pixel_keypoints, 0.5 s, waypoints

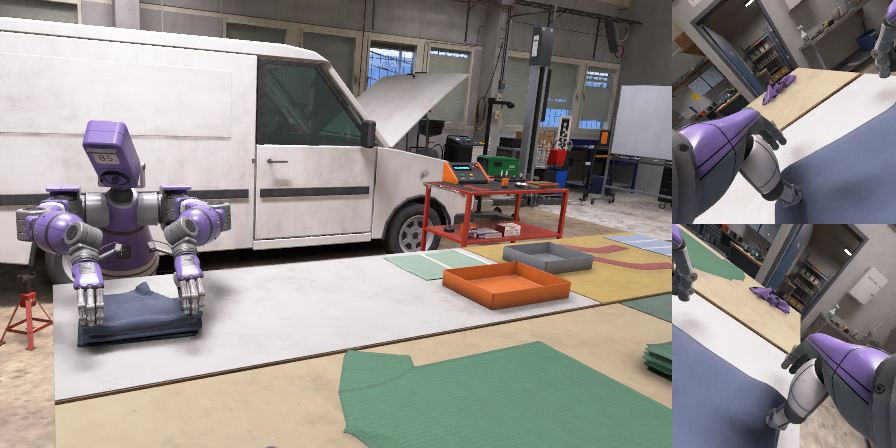R -577 227 1302, 5 100 1, 44 -1 -90, 67, tips 15 6 125, 21 87 126, 4 88 126, -13 88 121. L -386 217 1395, 4 100 1, -44 1 90, 67, tips 15 -6 124, 21 -88 126, 4 -87 125, -13 -88 122. Base. Camera 615, 5 -97 -22

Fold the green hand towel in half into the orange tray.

R257530495259602496261607491t500500500i500501500m500500500r500500500 L347521495346589496354594491t500500501i500500500m500500500r500500500 B500500500
